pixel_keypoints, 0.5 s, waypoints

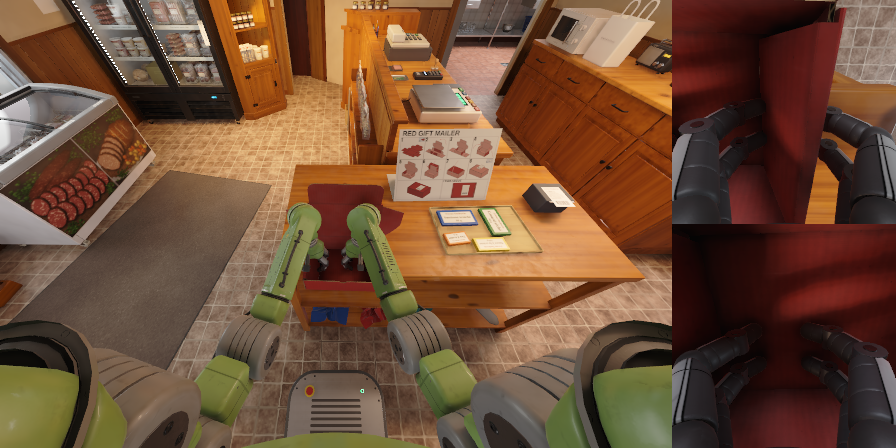R 78 143 810, 1 62 79, -100 -2 3, 35, tips 19 -28 146, 18 23 145, -18 25 145, -18 -26 145. L -83 143 793, 1 62 78, -100 -2 2, 35, tips 18 27 145, 18 -24 145, -18 -25 145, -18 26 145. Base. Head 0 52. Camera 1600, 0 -62 -78

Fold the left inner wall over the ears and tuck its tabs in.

R523534509529561507511560507t500498501i500506502m500504502r500497501 L470531503470558502477559502t500485497i500517496m500518497r500480495 B500500500
